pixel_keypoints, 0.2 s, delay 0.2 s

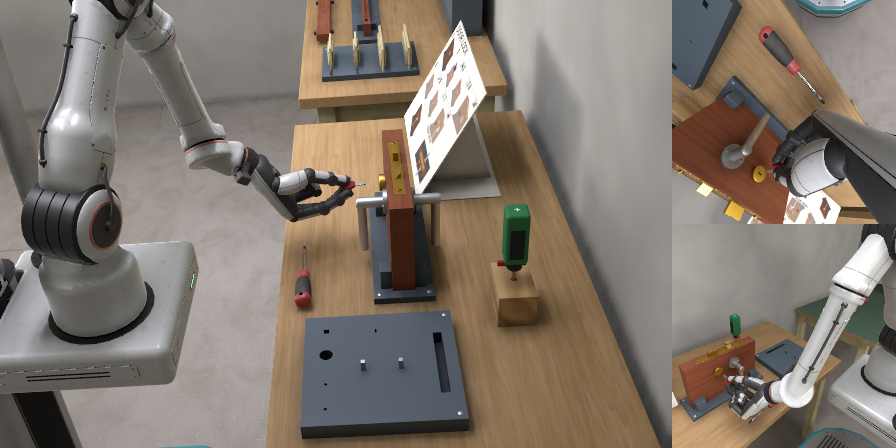R 12 -77 1625, 97 -19 15, 7 81 59, 0, tips 21 56 176, 34 77 178, 9 78 177, -14 60 80, -31 60 73. Base. Camera 1021, -8 -82 -57

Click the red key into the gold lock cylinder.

R457459498514436499514448499t504527489i496486494m499487493r500500500l501500500 B500500500
